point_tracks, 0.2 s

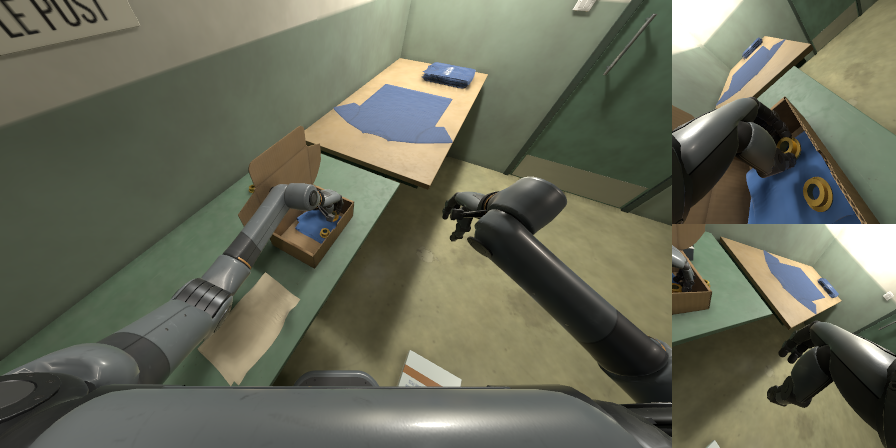R 295 4 568, 0 60 80, 14 -79 60, 50, tips 17 13 124, 27 80 125, 6 80 124, -16 80 121. L -11 -36 818, 5 55 84, -55 71 -43, 21, tips 16 -28 123, 25 -65 124, 6 -66 124, -14 -61 121. Base. Head 0 52. Camera 686, 0 -61 -79
0: (475.1, 190.5, 0.473)
1: (453.6, 235.8, 0.548)
2: (449.0, 213.9, 0.589)
3: (0.017, 0.013, 0.124)
4: (0.027, 0.080, 0.125)
5: (0.006, 0.080, 0.124)
6: (-0.016, 0.080, 0.121)
10: (329.7, 191.3, 0.717)
11: (328.9, 217.1, 0.809)
12: (335.1, 209.4, 0.826)
13: (0.016, -0.028, 0.123)
14: (0.025, -0.065, 0.124)
15: (0.006, -0.066, 0.124)
16: (-0.014, -0.061, 0.121)
base: (0.000, 0.000, 0.000)
head: (0.001, 0.909)

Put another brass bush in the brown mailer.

0: (475.1, 190.5, 0.473)
1: (453.7, 235.9, 0.547)
2: (449.0, 213.8, 0.589)
4: (0.026, 0.080, 0.125)
6: (-0.016, 0.081, 0.121)
10: (329.8, 193.6, 0.727)
11: (330.2, 217.4, 0.822)
12: (334.0, 212.6, 0.833)
13: (0.019, -0.048, 0.117)
14: (0.024, -0.052, 0.120)
15: (0.006, -0.059, 0.121)
16: (-0.014, -0.062, 0.121)
